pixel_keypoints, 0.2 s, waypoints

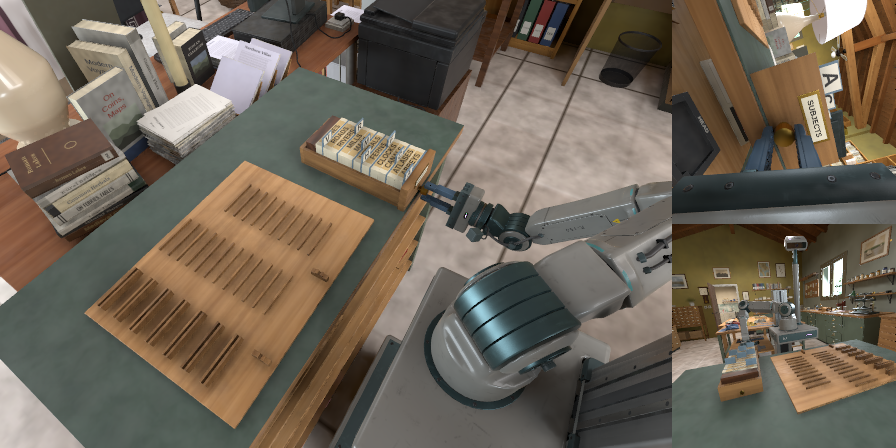R 229 -80 892, -84 -44 32, 11 -72 -69, 25. Base. Camera 697, -2 -59 -81

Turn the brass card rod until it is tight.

R636482503587460485594441523 B500500500
